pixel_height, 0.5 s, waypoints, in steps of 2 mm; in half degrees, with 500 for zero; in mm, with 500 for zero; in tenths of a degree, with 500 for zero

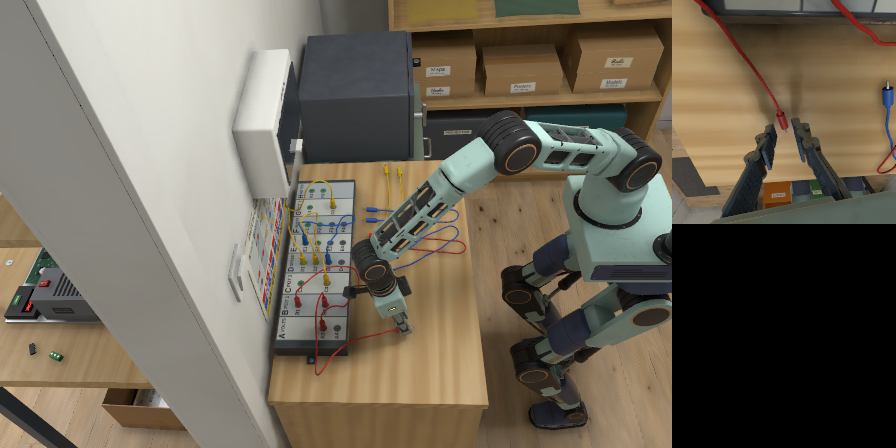R 44 1203 715, 24 97 5, -20 0 98, 28. Base. Camera 2005, -7 75 65, 100 10 0

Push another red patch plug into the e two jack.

R402325392500500500472 B500500500
